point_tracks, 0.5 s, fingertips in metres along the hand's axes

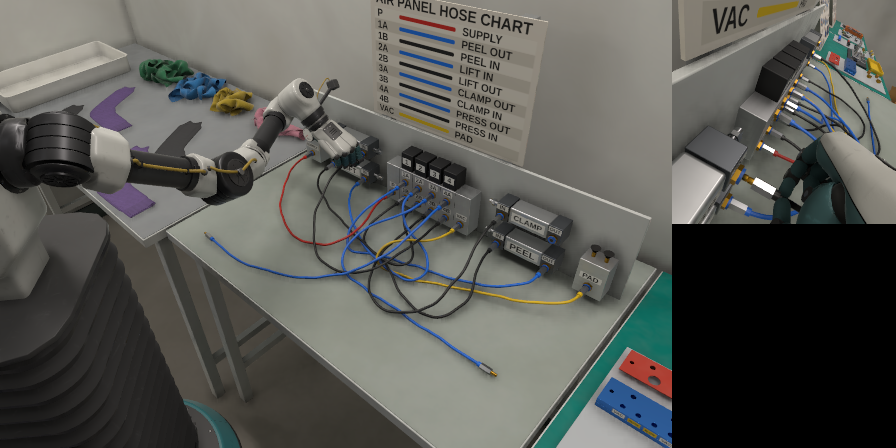R 39 -152 1368, 24 64 73, 72 39 -58, 0, tips 18 35 106, 19 51 108, 7 45 62, -10 43 56, -22 43 50. Base. Camera 854, -7 -77 -63
0: (339.0, 128.7, 1.280)
1: (347.1, 163.1, 1.374)
2: (352.8, 165.6, 1.362)
3 thumb: (0.018, 0.035, 0.106)
4 index: (0.019, 0.051, 0.108)
5 middle: (0.007, 0.045, 0.062)
6 ring: (-0.010, 0.043, 0.056)
7 little: (-0.022, 0.043, 0.050)
base: (0.000, 0.000, 0.000)

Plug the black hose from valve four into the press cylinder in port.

0: (340.1, 127.9, 1.282)
1: (348.2, 162.2, 1.376)
2: (353.9, 164.8, 1.364)
3 thumb: (0.019, 0.052, 0.097)
4 index: (0.023, 0.035, 0.096)
5 middle: (0.007, 0.045, 0.063)
7 little: (-0.021, 0.042, 0.051)
